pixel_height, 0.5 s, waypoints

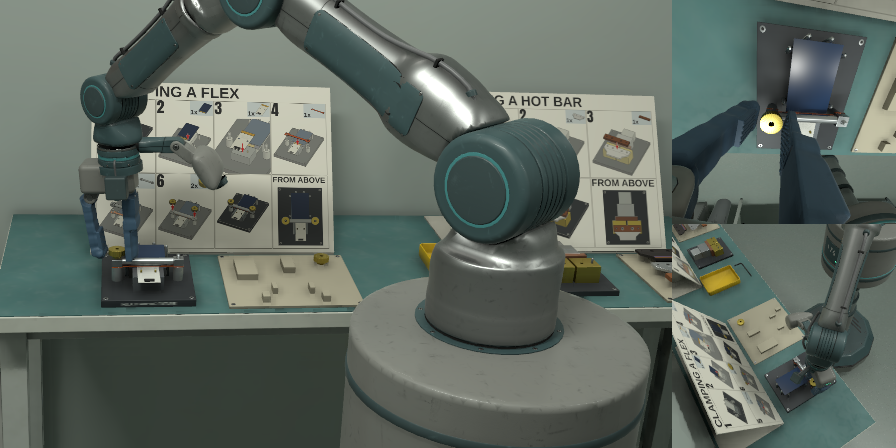R -282 666 1623, 8 100 0, 100 -8 -1, 32. Camera 727, 2 34 94, 100 -7 0

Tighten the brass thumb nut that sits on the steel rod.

R124248062501424500500
